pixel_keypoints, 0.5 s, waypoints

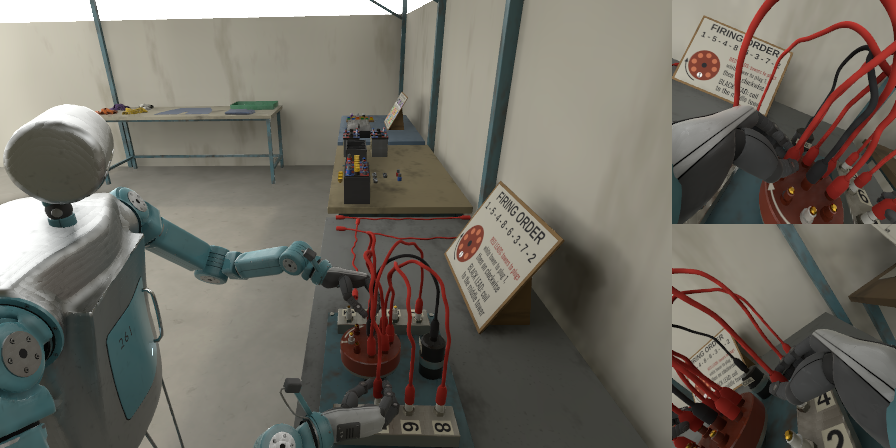R 78 309 765, 38 -24 90, 93 14 -35, 12, tips 15 34 124, 21 61 125, 4 62 125. L 78 200 935, 41 75 -53, -89 19 -42, 12, tips 14 -32 124, 20 -59 125, 5 -58 125. Base. Camera 699, -2 -91 -41

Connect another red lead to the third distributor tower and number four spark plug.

R519810504535742500545747506t502520493i499485494m500494497 L510569503528633506536629500t503481494i500514494m500505498
